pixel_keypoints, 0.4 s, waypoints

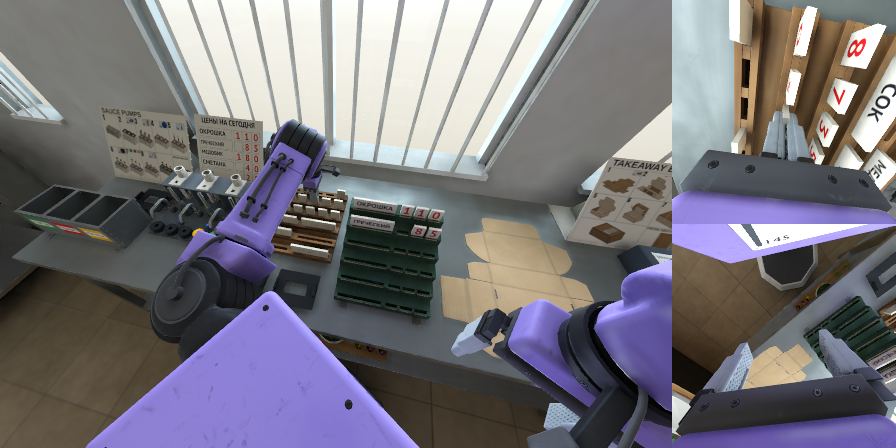R 197 177 258, 0 63 78, -73 -53 43, 94. L -87 -107 912, 0 63 78, -21 76 -61, 7. Base. Head 43 51. Camera 693, 0 -63 -78

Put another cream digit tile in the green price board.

R765705499 L475404427476446439478442431 B500500500
